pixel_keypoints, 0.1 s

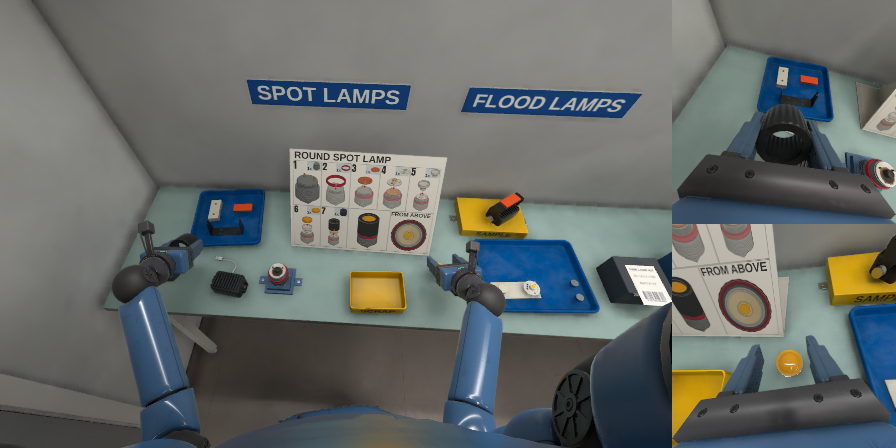R 292 102 906, -9 -26 96, 99 -10 6, 60. L -384 57 848, -1 -27 96, 100 -1 1, 58. Base. Camera 887, 0 -57 -82

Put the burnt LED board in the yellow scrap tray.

R616570462580549466608542469 L327558500363531500337532500 B500500500
